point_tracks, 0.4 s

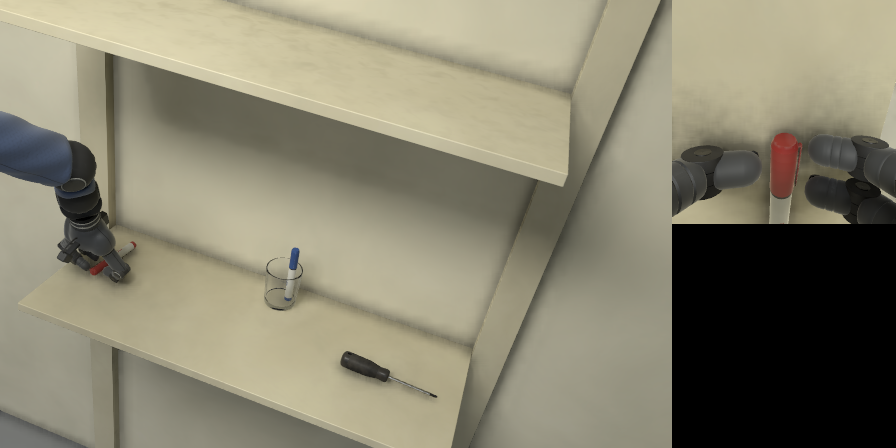R -522 98 1431, -13 59 80, -86 -46 20, 29, tips 0 -26 158, 15 25 160, -15 26 160. Camera 940, 17 -83 -53
0: (89.7, 236.1, 1.336)
1: (107.6, 272.6, 1.427)
2: (90.0, 262.0, 1.436)
3: (0.000, -0.026, 0.158)
4: (0.015, 0.025, 0.160)
5: (-0.015, 0.026, 0.160)

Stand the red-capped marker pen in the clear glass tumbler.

0: (90.0, 235.3, 1.335)
1: (106.2, 270.9, 1.427)
2: (91.8, 262.3, 1.435)
3: (0.000, -0.022, 0.159)
4: (0.015, 0.021, 0.160)
5: (-0.015, 0.021, 0.160)
